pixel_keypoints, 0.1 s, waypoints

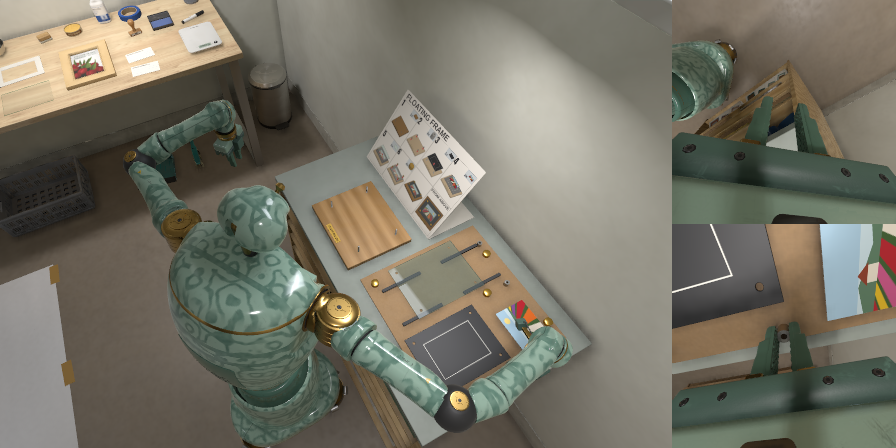R 501 399 1134, 2 54 84, 90 -38 23, 14. L -350 -225 1439, 3 54 84, 36 -79 49, 28. Base. Camera 1201, -2 -54 -84

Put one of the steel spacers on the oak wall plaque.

R700691484679712486685707484 L391366500403395500396410500 B500499500
